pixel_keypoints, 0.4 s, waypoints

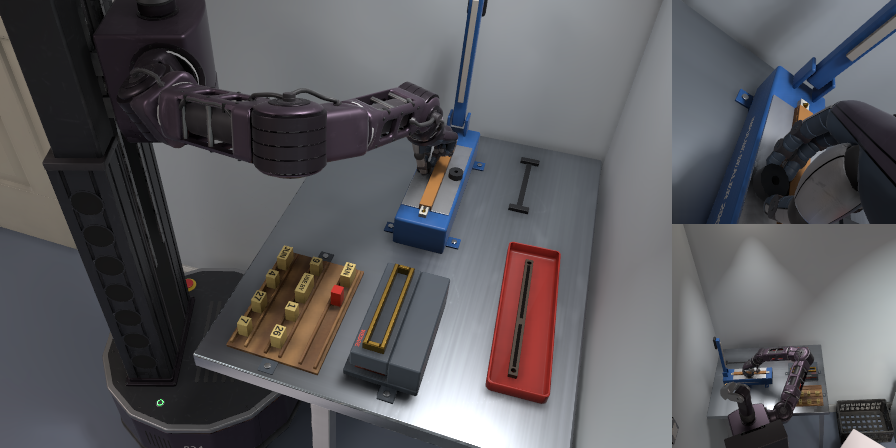R 160 -107 1134, 0 73 69, 56 -57 60, 16, tips 7 25 103, 21 54 105, 5 53 104, -8 34 49, -18 34 44. Base. Camera 778, 0 -73 -68

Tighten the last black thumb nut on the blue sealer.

R594325500581419499592401501t500497500i500503500m500503500r500499500l500500501 B500500500
